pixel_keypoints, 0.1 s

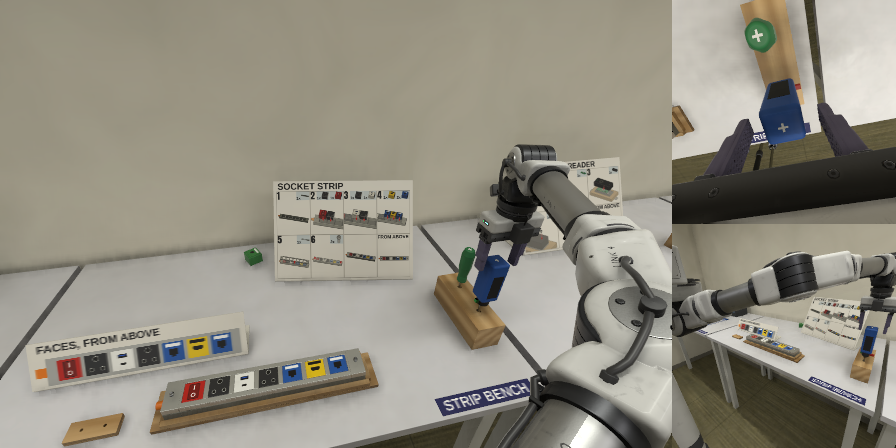R 350 82 672, 0 85 52, 98 -11 18, 72. Base. Camera 646, 0 -85 -53

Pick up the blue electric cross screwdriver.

R672501521637573520673564521 B500500500
